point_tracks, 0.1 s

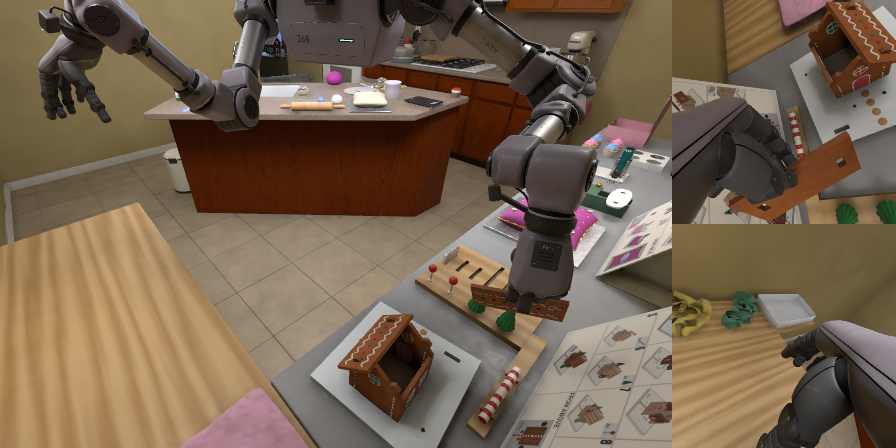R -490 -209 610, -1 87 50, -96 -14 22, 96, tips 15 -12 123, 26 105 124, 5 106 125, -16 106 122, -40 102 103. L 315 120 557, 27 58 77, 39 -80 46, 1, tips 15 -40 124, 21 -55 125, 5 -55 125, -12 -43 56, -28 -40 51. Base. Camera 630, -1 -82 -57
0: (51.7, 41.1, 0.550)
1: (103.1, 115.4, 0.597)
2: (55.4, 111.4, 0.623)
3: (0.015, -0.012, 0.123)
4: (0.026, 0.105, 0.124)
5: (0.005, 0.106, 0.125)
6: (-0.016, 0.106, 0.122)
7: (-0.040, 0.102, 0.103)
10: (529.6, 257.8, 0.464)
11: (516.5, 286.5, 0.561)
12: (515.0, 297.2, 0.552)
13: (0.015, -0.040, 0.124)
14: (0.021, -0.055, 0.125)
15: (0.005, -0.055, 0.125)
16: (-0.012, -0.043, 0.056)
17: (-0.028, -0.040, 0.051)
base: (0.000, 0.000, 0.000)

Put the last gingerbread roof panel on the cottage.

0: (51.6, 41.0, 0.550)
1: (103.0, 115.4, 0.597)
2: (55.3, 111.3, 0.623)
10: (522.1, 258.5, 0.456)
11: (511.7, 291.9, 0.549)
12: (512.1, 302.5, 0.538)
13: (0.020, -0.072, 0.107)
14: (0.019, -0.037, 0.116)
15: (0.005, -0.040, 0.116)
16: (-0.012, -0.042, 0.056)
17: (-0.027, -0.040, 0.051)
